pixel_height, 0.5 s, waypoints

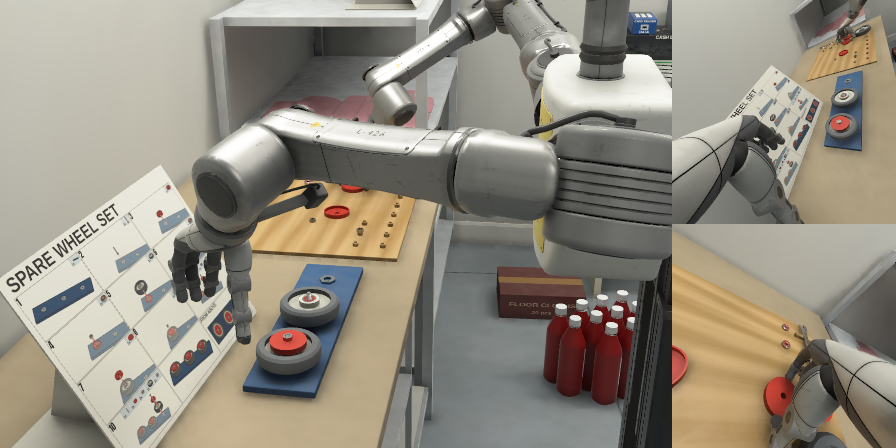R 15 691 1767, 0 100 0, -81 0 58, 34, tips 14 16 125, 16 85 126, 7 47 79, -11 44 70. L -149 476 831, 0 100 0, 55 0 -83, 104, tips 9 10 133, 25 -112 135, 6 -113 135, -11 -113 131. Base. Camera 708, -1 41 91, 100 4 0

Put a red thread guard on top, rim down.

R352185015500500500485t500504500i501495498m500500495r500501494 L224308231 B500500500
